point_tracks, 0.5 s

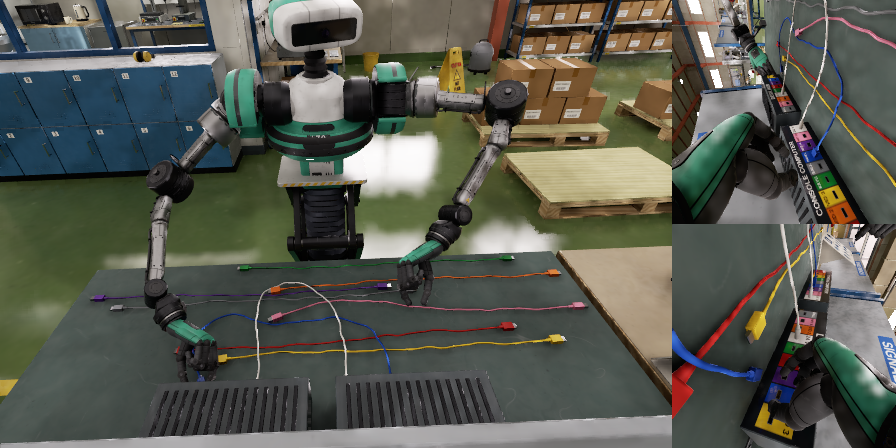R -309 349 814, 5 95 -30, 100 -5 -1, 21, tips 14 22 124, 16 72 126, 6 44 74, -9 40 66, -21 39 60. L 184 174 842, 2 97 -24, 100 -3 -1, 9, tips 15 -30 124, 15 -64 125, 7 -43 74, -10 -40 66, -22 -39 60. Base. Camera 795, -3 -81 -59
0: (199.5, 324.0, 0.850)
1: (186.7, 380.3, 0.814)
2: (205.1, 379.5, 0.814)
3: (0.014, 0.022, 0.124)
4: (0.016, 0.072, 0.126)
5: (0.006, 0.044, 0.074)
6: (-0.009, 0.040, 0.066)
7: (-0.021, 0.039, 0.060)
10: (411.2, 247.2, 0.871)
11: (421.4, 298.5, 0.842)
12: (408.9, 298.8, 0.842)
13: (0.015, -0.030, 0.124)
14: (0.015, -0.064, 0.125)
15: (0.007, -0.043, 0.074)
16: (-0.010, -0.040, 0.066)
17: (-0.022, -0.039, 0.060)
base: (0.000, 0.000, 0.000)

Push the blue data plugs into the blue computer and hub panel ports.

0: (196.4, 323.1, 0.853)
1: (187.5, 379.5, 0.819)
2: (205.8, 377.3, 0.822)
3: (0.015, 0.023, 0.124)
4: (0.015, 0.072, 0.126)
5: (0.006, 0.044, 0.075)
7: (-0.021, 0.039, 0.059)
10: (411.2, 247.1, 0.871)
11: (421.4, 298.4, 0.842)
12: (408.9, 298.7, 0.842)
15: (0.006, -0.043, 0.074)
16: (-0.010, -0.040, 0.065)
17: (-0.021, -0.039, 0.060)
